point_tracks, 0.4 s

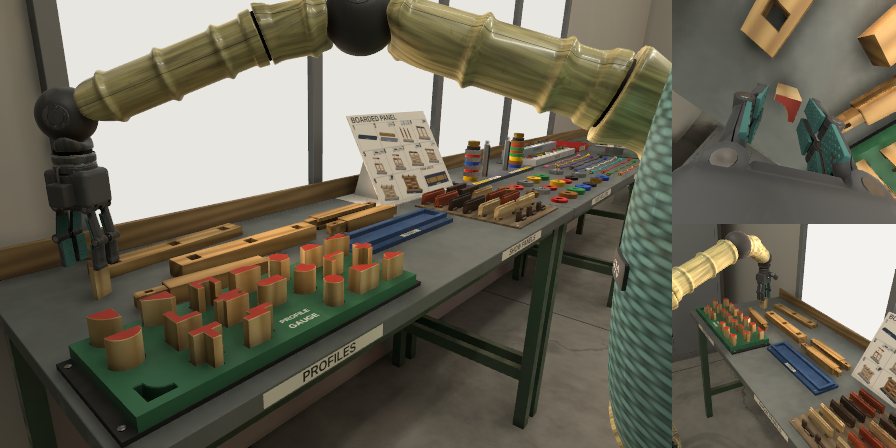R -420 51 783, -1 96 29, 97 8 -23, 50. Base. Camera 354, 1 -96 -29
0: (77.6, 184.1, 0.748)
1: (71.4, 251.4, 0.791)
2: (106.3, 255.1, 0.775)
base: (0.000, 0.000, 0.000)

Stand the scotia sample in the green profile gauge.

0: (80.5, 198.5, 0.755)
1: (74.2, 264.4, 0.798)
2: (108.8, 268.4, 0.782)
